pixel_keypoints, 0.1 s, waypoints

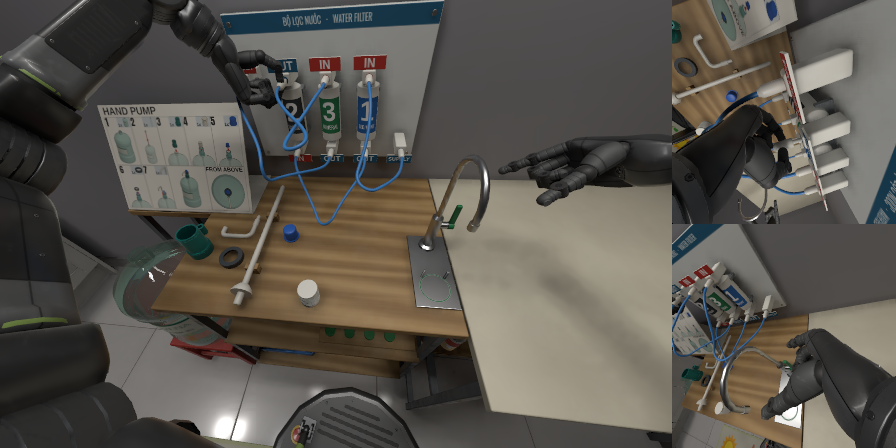R 294 -66 350, -82 39 41, 16 -54 83, 72, tips 15 -12 123, 15 106 124, 6 44 74, -10 40 66, -21 39 60. L -106 -291 474, 93 -6 37, 25 -64 -72, 2, tips 14 -35 105, 18 -58 108, 7 -45 63, -10 -43 56, -22 -42 51. Base. Head 18 39. Camera 481, -5 -66 -75

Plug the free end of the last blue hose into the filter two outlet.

R788375505701452510671422499t500500500i500500500m500500500r500500500l500500500 L388277509450286514450298504t506478487i505522483m500500500r500500500l501500500 B501500500 E496498
